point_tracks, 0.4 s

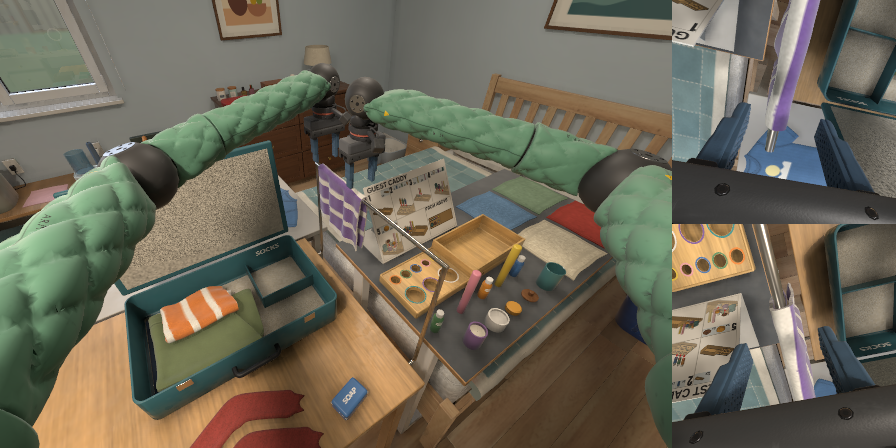R 67 -119 786, 1 78 63, -85 34 -41, 59. L -32 -213 901, 1 78 63, -84 34 -41, 58. Base. Head -5 38. Camera 1634, -1 -77 -63
0: (361.8, 135.8, 0.710)
1: (371.5, 174.6, 0.802)
2: (347.5, 182.9, 0.770)
10: (323.3, 114.8, 0.825)
11: (313.5, 157.2, 0.884)
12: (335.3, 151.0, 0.917)
base: (0.000, 0.000, 0.000)
head: (-0.087, 0.663)

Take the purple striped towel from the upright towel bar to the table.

0: (361.1, 136.4, 0.712)
1: (370.9, 175.0, 0.804)
2: (346.9, 183.4, 0.772)
10: (321.3, 115.4, 0.830)
11: (311.9, 157.6, 0.889)
12: (333.4, 151.3, 0.922)
